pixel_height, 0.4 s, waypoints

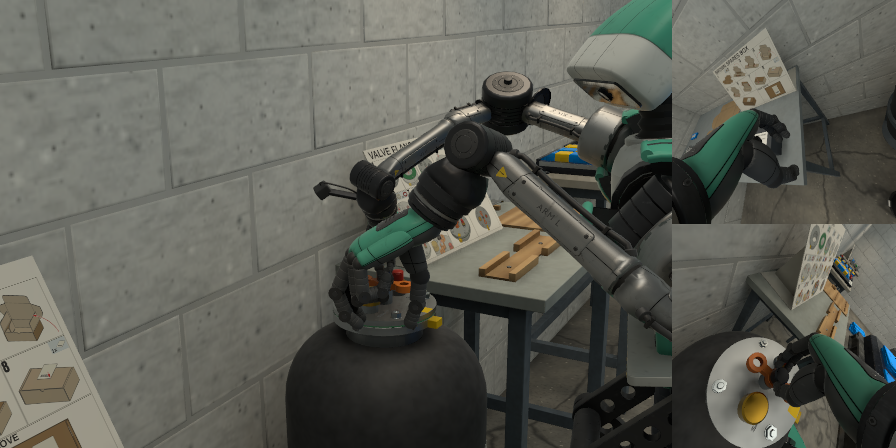R 76 476 1443, 0 100 -1, 34 1 94, 18, tips 13 29 124, 25 61 125, 6 65 125, -10 43 56, -22 42 51. L 45 336 847, 1 100 1, 98 -1 -18, 44, tips 15 -17 125, 24 -76 125, 6 -77 125, -10 -40 66, -22 -39 60. Base. Camera 567, -1 26 97, 100 3 0

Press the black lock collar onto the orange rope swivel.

R382275078500500500484t506538482i495480491m499481491r500500500l500500500 L383315231500500500499t500500500r500500500l500500499
